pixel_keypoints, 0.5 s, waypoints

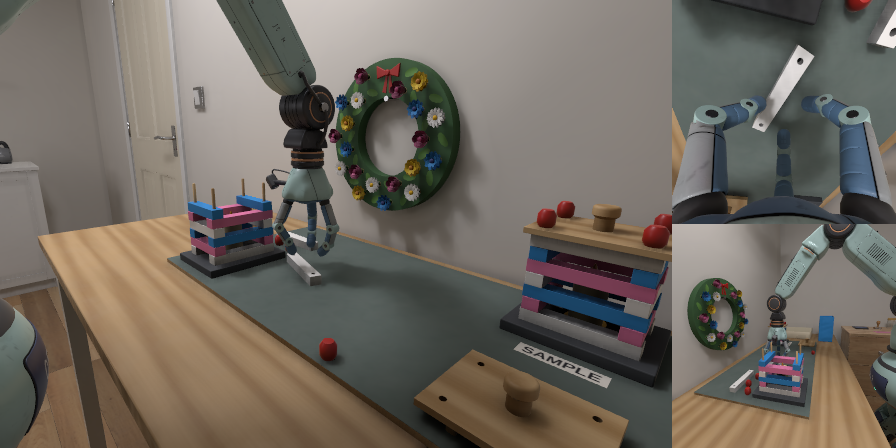R -53 41 709, -1 97 26, 90 -10 42, 47, tips 0 -32 147, 27 16 146, -27 15 146. Base. Camera 283, 1 -97 -25

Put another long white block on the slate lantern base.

R469468512455562515484555509t500506500i496498500m504498500 B500500500
